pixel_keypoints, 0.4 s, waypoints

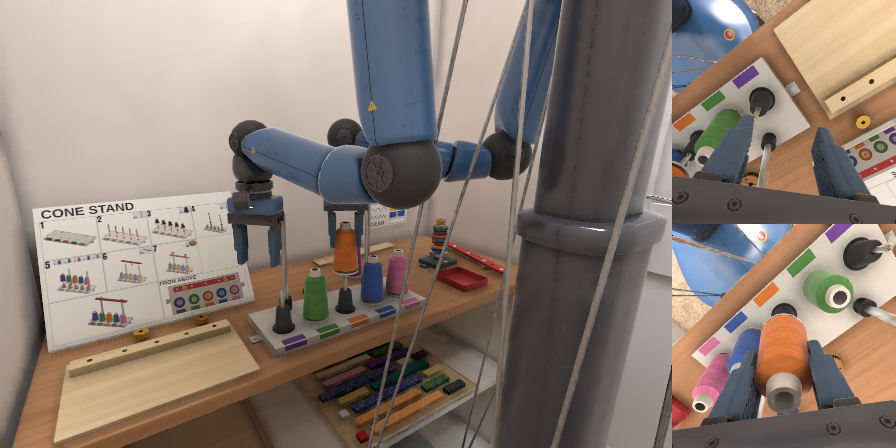R 21 37 794, 1 97 25, -100 2 -3, 46. L -151 67 703, 0 97 26, -97 -5 22, 58. Base. Camera 424, 0 -97 -25

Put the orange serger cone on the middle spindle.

R507468511520545511496546511 L419460500 B500500500
